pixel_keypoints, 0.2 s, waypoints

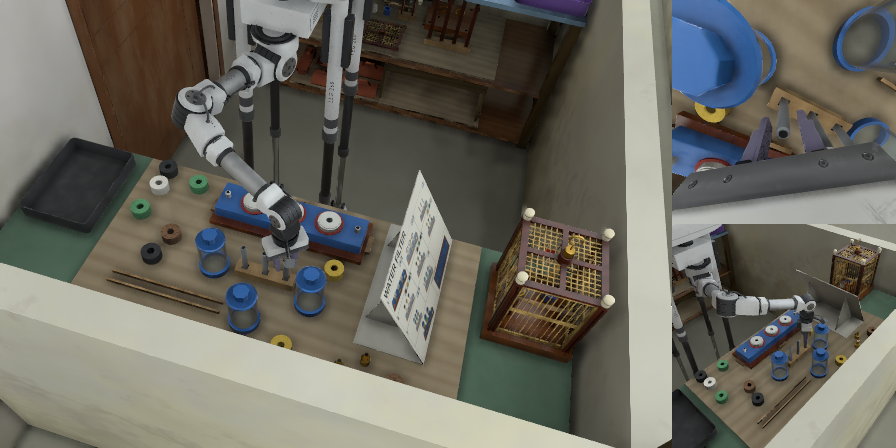R -135 108 1576, -6 59 80, -91 29 -28, 36. Base. Camera 1446, 7 -60 -80

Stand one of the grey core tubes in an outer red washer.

R449520500453556497445560503
